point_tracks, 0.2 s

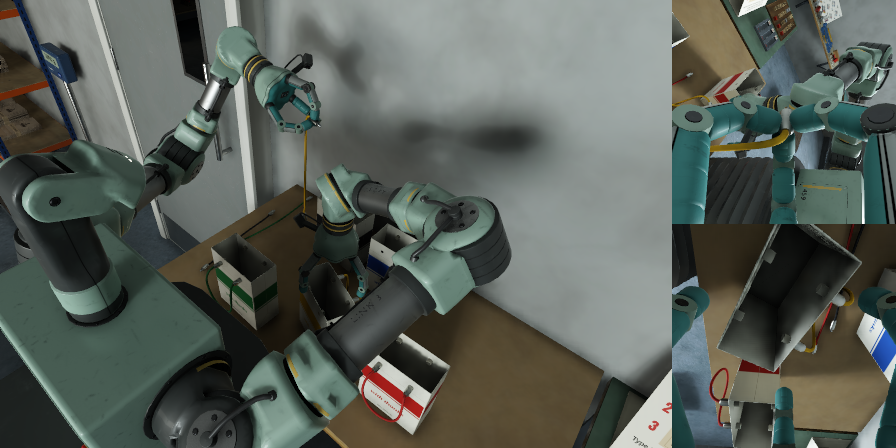R -6 113 918, -6 73 68, 89 -27 37, 121, tips 0 -69 147, 59 34 146, -59 34 147. L -42 -199 845, 70 69 -18, 37 -57 -73, 6, tips 0 14 133, 10 -5 132, -7 -5 132. Base. Camera 1801, 6 -73 -68
0: (335.7, 235.8, 0.836)
1: (302.3, 286.3, 0.892)
2: (360.7, 265.2, 0.944)
3: (0.000, -0.069, 0.147)
4: (0.059, 0.034, 0.146)
5: (-0.059, 0.034, 0.147)
10: (272.8, 84.4, 0.867)
11: (316.0, 117.6, 0.835)
12: (311.5, 127.5, 0.855)
13: (0.000, 0.014, 0.133)
14: (0.010, -0.005, 0.132)
15: (-0.007, -0.005, 0.132)
base: (0.000, 0.000, 0.000)

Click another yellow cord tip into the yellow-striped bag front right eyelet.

0: (336.1, 236.8, 0.842)
1: (302.6, 286.9, 0.897)
2: (361.1, 266.0, 0.950)
4: (0.060, 0.035, 0.147)
10: (272.9, 84.4, 0.867)
11: (316.1, 117.3, 0.835)
12: (311.5, 127.6, 0.855)
13: (0.000, -0.004, 0.119)
14: (-0.013, 0.008, 0.111)
15: (0.015, 0.009, 0.110)
